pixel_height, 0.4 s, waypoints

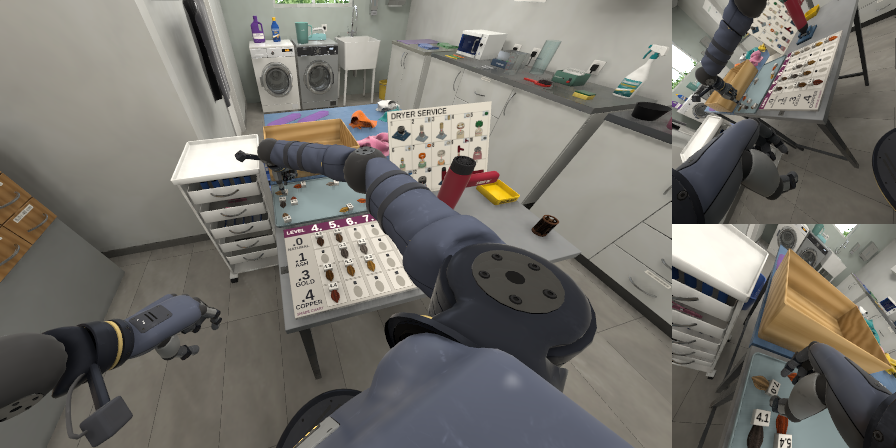R -195 510 689, -1 100 0, 4 0 100, 19, tips 15 24 125, 15 71 125, 7 43 74, -10 40 66, -21 39 59. L -243 440 136, 2 100 5, -48 5 -87, 18, tips 15 -23 124, 15 -70 125, 6 -44 75, -10 -40 66, -22 -39 59. Base. Head -43 46. Camera 551, 0 72 69, 100 0 0

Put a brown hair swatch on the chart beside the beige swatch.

R284189021500499499499t500500499i500499500m500500500r500500500l500500500 L203336110500500500499t500499500i500500500m500501500r500500499l501500501 B500500500
